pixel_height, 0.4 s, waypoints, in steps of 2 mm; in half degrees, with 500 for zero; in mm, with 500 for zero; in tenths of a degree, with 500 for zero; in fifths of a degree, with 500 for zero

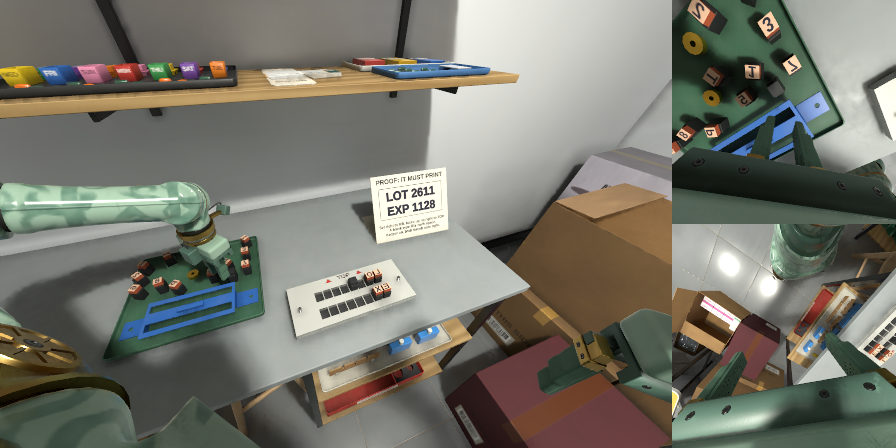R 287 286 51, 0 100 -1, -90 0 43, 110. L -291 451 351, 0 100 -1, 88 0 -47, 26. Base. Head 26 40. Camera 1344, 0 64 76, 100 0 0

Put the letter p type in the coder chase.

R623410529 L180272443500475500500 B500500500 E499500
